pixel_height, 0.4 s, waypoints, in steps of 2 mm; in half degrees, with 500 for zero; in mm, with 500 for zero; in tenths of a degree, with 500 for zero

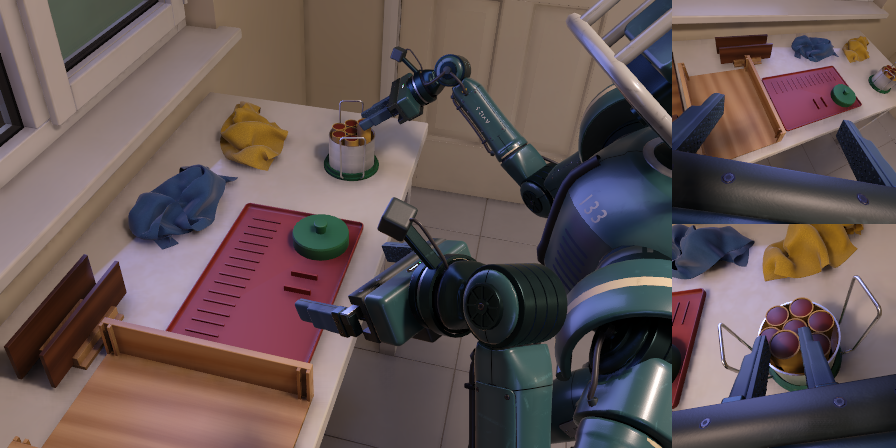R 68 741 1281, -79 60 11, 14 0 99, 29. L 18 481 511, -57 50 65, 74 -4 67, 110. Base. Camera 1669, 0 62 78, 100 0 0

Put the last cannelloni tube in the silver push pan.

R366127454500500500491 L352279594 B500500500
